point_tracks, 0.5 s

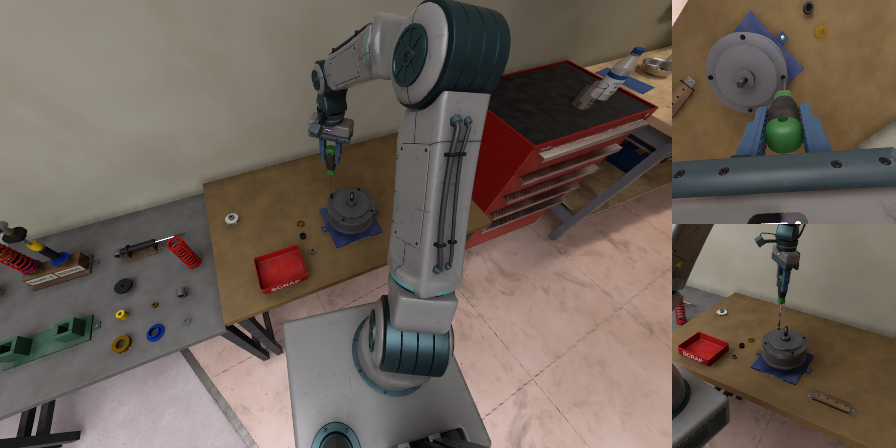R -15 -193 761, -2 59 80, -95 -26 17, 31. Base. Head -12 55. Camera 796, 0 -57 -82
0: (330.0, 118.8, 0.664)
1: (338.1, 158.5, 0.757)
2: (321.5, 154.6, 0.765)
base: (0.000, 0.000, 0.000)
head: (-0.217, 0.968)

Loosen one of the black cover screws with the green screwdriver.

0: (330.8, 119.5, 0.662)
1: (330.4, 161.3, 0.749)
2: (329.4, 151.6, 0.772)
head: (-0.216, 0.968)
